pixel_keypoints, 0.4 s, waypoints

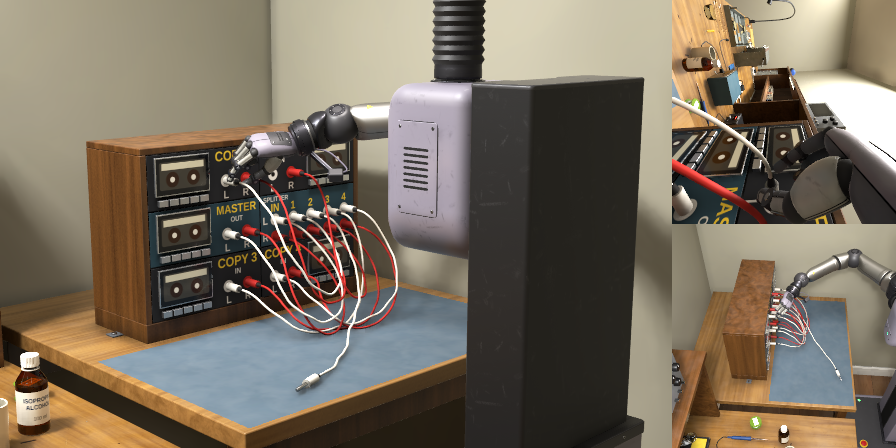R -168 -78 1793, -66 66 37, -67 -28 -69, 12, tips 13 23 104, 14 56 106, 5 37 60, -8 34 54. Base. Camera 1334, 0 -98 -19

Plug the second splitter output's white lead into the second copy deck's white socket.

R481369478436445472425437466t499498500i498501500m500499503r500500501 B500500500
